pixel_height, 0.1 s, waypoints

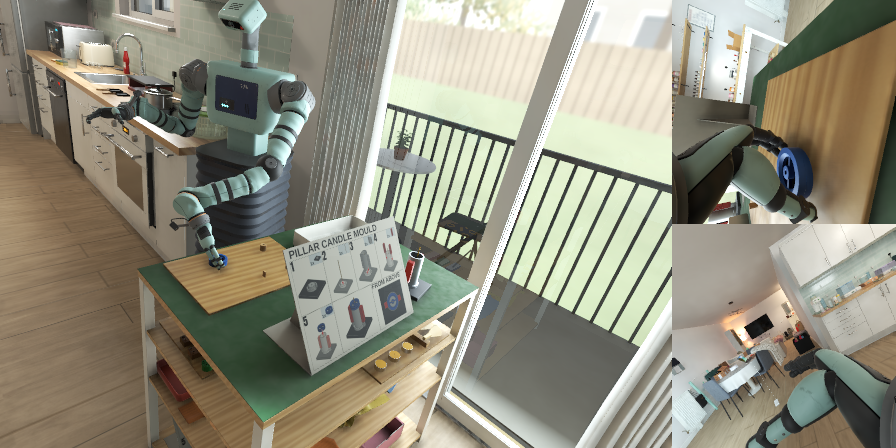R -753 394 1439, 34 20 -92, -94 -2 -35, 81, tips 13 -10 103, 18 89 104, 3 90 105. L -274 700 1129, 43 87 22, -46 0 89, 69, tips 12 2 105, 20 -80 106, 6 -80 106. Base. Camera 723, 7 42 91, 99 -16 0

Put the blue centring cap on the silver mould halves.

R105120329500500500500 L216258024499499500497t500498500i500502500m500502500 B500500500
